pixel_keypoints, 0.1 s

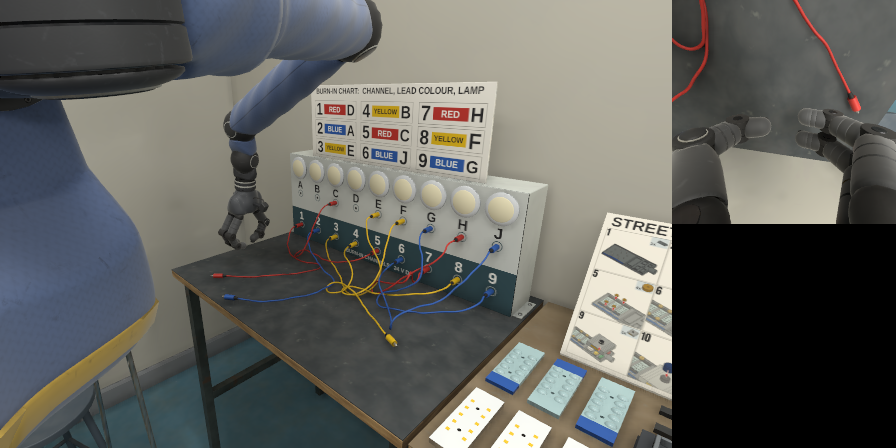R -273 60 1198, -7 91 41, -62 28 -73, 30, tips 0 -27 159, 15 25 160, -15 25 160. Base. Camera 511, -1 -94 -33

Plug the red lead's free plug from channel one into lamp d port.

R401483471406534475395545460t500500500i500500500m500500499 B500500500
